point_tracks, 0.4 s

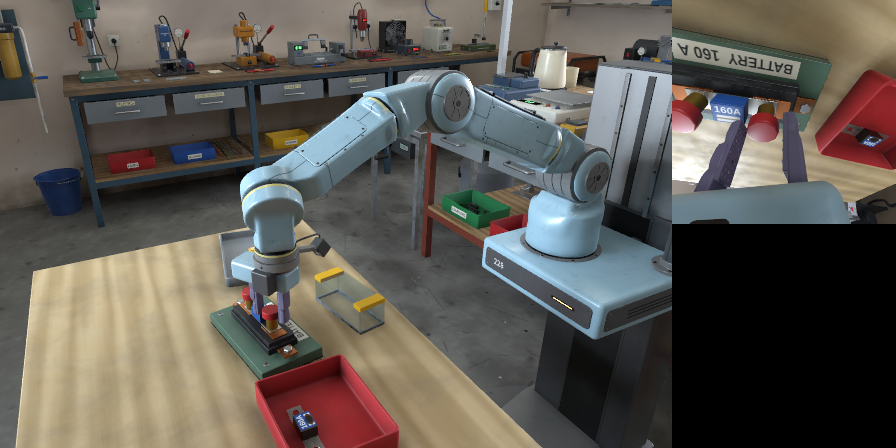R -87 142 830, 3 91 41, 85 20 -49, 40. Base. Camera 1399, -2 -91 -42
0: (274.5, 245.0, 0.781)
1: (265.2, 307.5, 0.845)
2: (295.6, 318.2, 0.816)
base: (0.000, 0.000, 0.000)

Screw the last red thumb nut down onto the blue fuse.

0: (276.5, 239.6, 0.796)
1: (263.7, 310.4, 0.837)
2: (300.1, 302.8, 0.854)
